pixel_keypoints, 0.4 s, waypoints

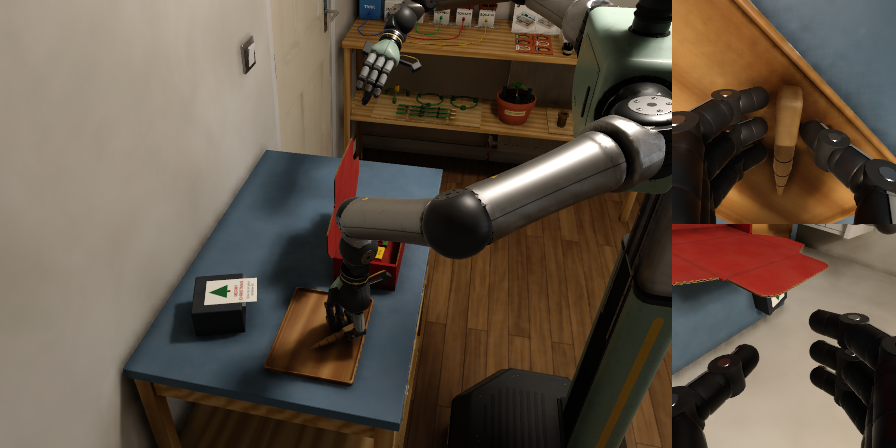R 77 -321 1418, -39 88 -28, 8 -27 -96, 35, tips 0 -27 145, 23 26 146, 0 26 146, -23 26 146. L 24 228 1266, -9 79 61, 46 57 -68, 22, tips 0 21 145, 23 -19 147, 0 -19 147, -23 -19 147. Base. Camera 977, -1 -79 -61

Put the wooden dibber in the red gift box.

R548246500529313502532295497t500499500i500500500m500500500r500500500 L515596500511659506507650494t500484496i500510498m500509498r500510498 B500500500
